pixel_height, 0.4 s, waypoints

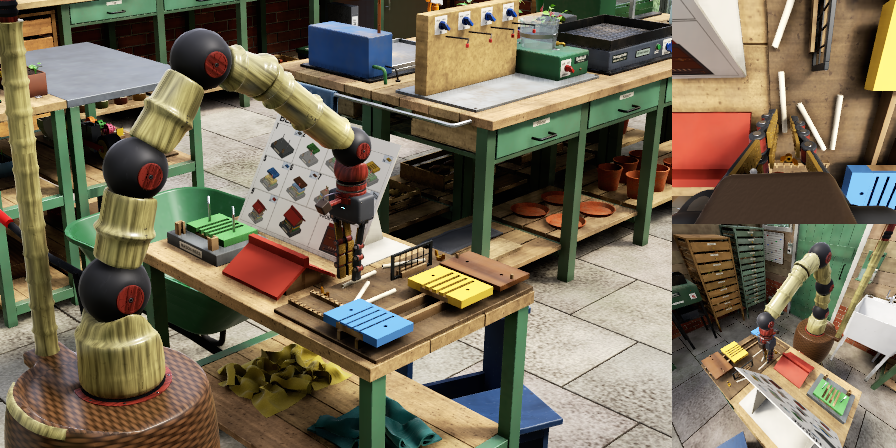R 28 906 2029, 0 100 0, 71 0 -70, 20. Base. Camera 952, 0 37 93, 100 1 0

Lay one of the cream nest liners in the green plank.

R350275029500499500500
